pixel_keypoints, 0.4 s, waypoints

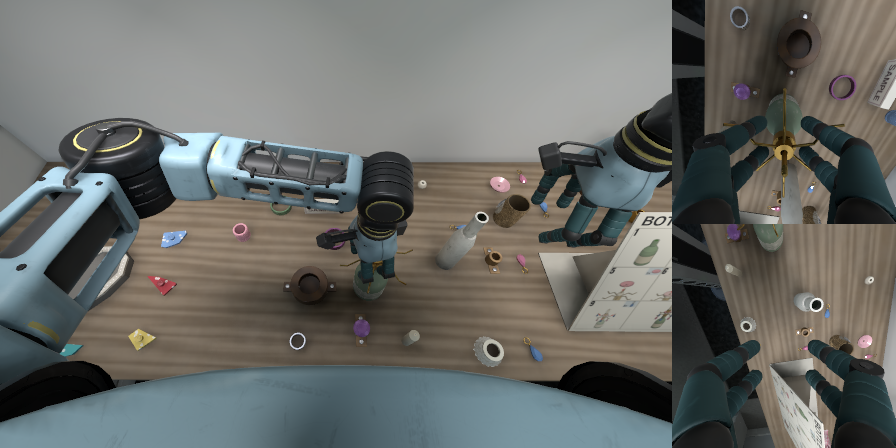R 318 -9 413, 0 49 87, 17 -86 49, 49, tips 19 -32 131, 19 33 131, -19 32 131, -19 -33 131. L 60 66 542, 0 49 87, -22 -85 48, 34, tips 18 25 131, 19 -25 131, -19 -25 131, -19 25 131. Base. Head 0 60. Camera 685, 0 -50 -87

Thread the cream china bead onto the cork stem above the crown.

R722376697681461687672433637t500519496i500475494m500474494r500525494 L528474381t500501500i500501500m500500500r500500500 B500500500 E500500
